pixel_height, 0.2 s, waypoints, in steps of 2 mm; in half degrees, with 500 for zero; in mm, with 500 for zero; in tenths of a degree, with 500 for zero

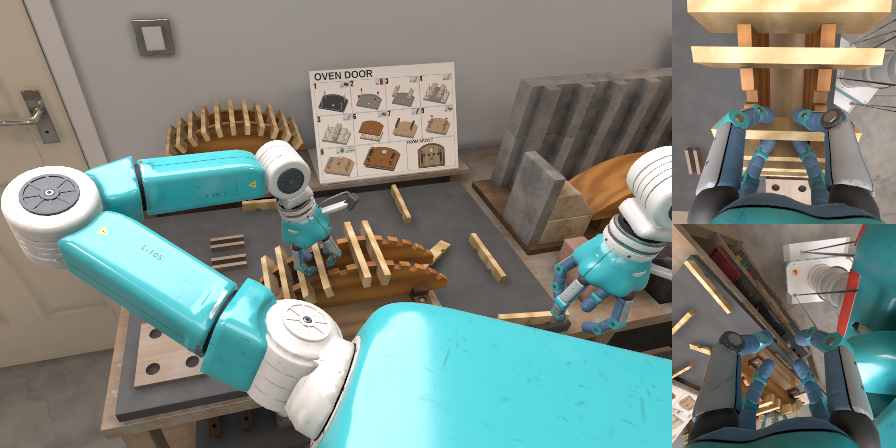R 344 476 392, -11 99 3, -91 -8 -40, 37, tips 0 -25 123, 25 0 123, 0 25 123, -25 0 123. L -16 566 574, 25 96 10, 83 -17 -53, 31, tips 0 22 123, 23 0 123, 0 -23 123, -22 0 123. Base. Camera 1551, 2 64 77, 100 -3 0

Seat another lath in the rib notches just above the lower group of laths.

R575307539i500500500m500500500r500500500 L317257494500500500499t500500500i501500500m500500500r499500500
